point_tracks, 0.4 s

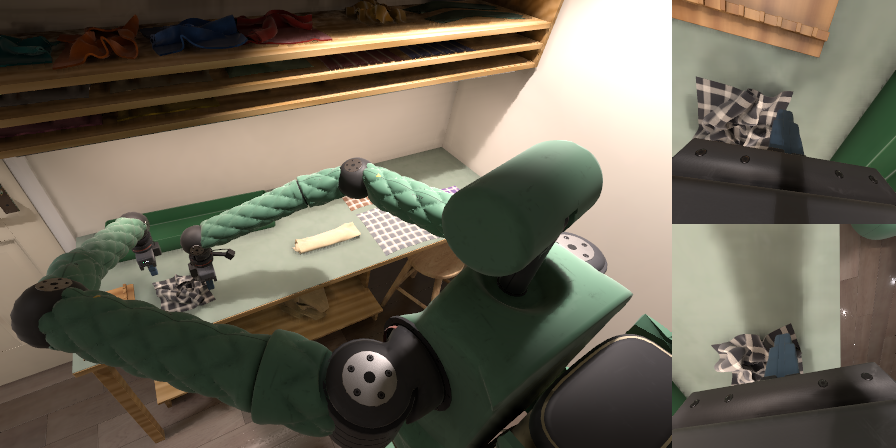R -414 202 1205, -4 74 67, 44 61 -65, 0. L -615 160 1234, -4 74 68, -44 -62 65, 0. Base. Camera 1045, 4 -74 -68
0: (201.9, 259.8, 1.124)
1: (208.9, 282.1, 1.211)
2: (210.2, 286.5, 1.198)
10: (141.6, 245.8, 1.153)
11: (152.6, 268.4, 1.240)
12: (153.3, 272.5, 1.227)
base: (0.000, 0.000, 0.000)

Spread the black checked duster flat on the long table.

0: (201.2, 263.2, 1.129)
1: (208.1, 285.1, 1.216)
2: (209.4, 289.5, 1.203)
10: (141.2, 249.0, 1.159)
11: (152.2, 271.2, 1.246)
12: (152.9, 275.4, 1.233)
